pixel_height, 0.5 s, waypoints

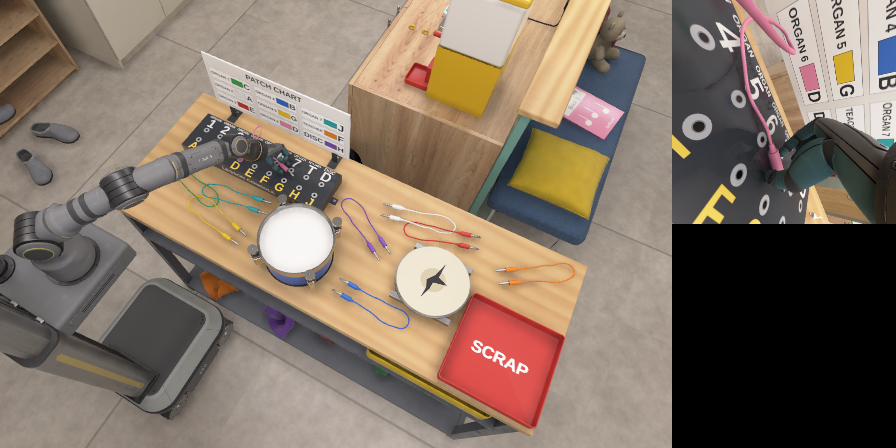R -166 1201 810, 37 90 -24, 56 0 83, 13, tips 12 21 105, 13 57 105, 5 37 62. Base. Camera 1259, 0 89 45, 100 0 0

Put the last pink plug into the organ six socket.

R283166056500500500490t500508500i500493501m500499499 B501500500
